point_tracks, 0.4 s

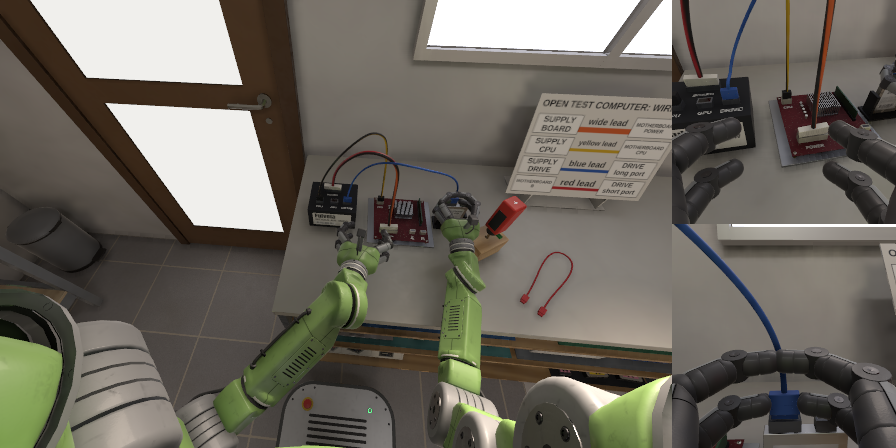R 349 -84 791, 11 -89 44, 99 9 -8, 0, tips 19 -9 129, 18 0 130, -18 17 131, -18 -18 130. L 79 27 707, 27 -48 84, 96 24 -17, 66, tips 18 41 143, 18 -41 143, -18 -41 143, -18 40 143. Base. Camera 1589, 0 -58 -81
0: (459.3, 231.6, 0.738)
1: (452.2, 193.7, 0.791)
2: (459.3, 194.3, 0.790)
3: (0.019, -0.009, 0.129)
4: (0.018, 0.000, 0.130)
5: (-0.018, 0.017, 0.131)
6: (-0.018, -0.018, 0.130)
10: (355.9, 261.0, 0.607)
11: (381.8, 237.6, 0.700)
12: (349.3, 229.4, 0.714)
13: (0.018, 0.041, 0.143)
14: (0.018, -0.041, 0.143)
15: (-0.018, -0.041, 0.143)
16: (-0.018, 0.040, 0.143)
base: (0.000, 0.000, 0.000)

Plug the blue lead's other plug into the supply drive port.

0: (458.4, 232.8, 0.744)
1: (451.3, 195.3, 0.798)
2: (458.4, 195.9, 0.796)
3: (0.019, 0.008, 0.117)
4: (0.018, -0.026, 0.106)
5: (-0.018, -0.011, 0.110)
6: (-0.018, 0.011, 0.109)
10: (356.0, 260.9, 0.607)
11: (381.8, 237.5, 0.700)
12: (349.4, 229.4, 0.715)
14: (0.018, -0.041, 0.142)
15: (-0.018, -0.040, 0.143)
16: (-0.018, 0.041, 0.143)
